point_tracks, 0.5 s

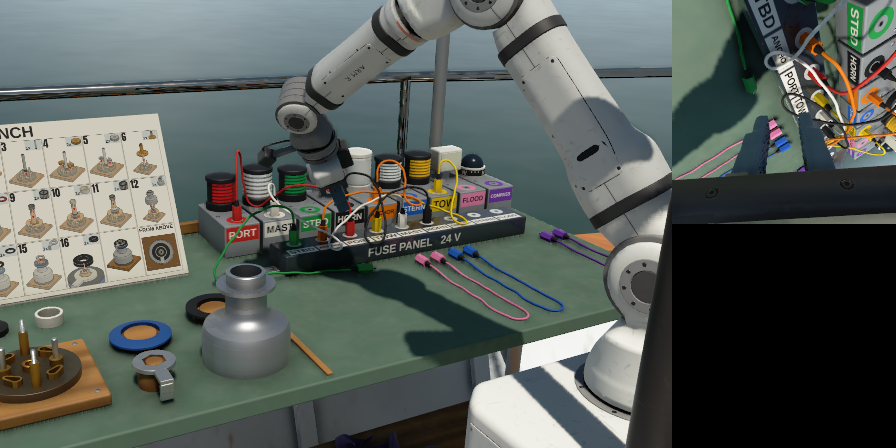R 7 -45 1403, 28 62 73, -23 -70 68, 25. Camera 1429, 3 -94 -34
0: (319.2, 150.3, 1.316)
1: (342.1, 206.2, 1.388)
2: (336.2, 188.7, 1.419)

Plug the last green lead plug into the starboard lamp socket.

0: (309.4, 187.6, 1.385)
1: (353.2, 238.3, 1.420)
2: (345.2, 229.4, 1.460)
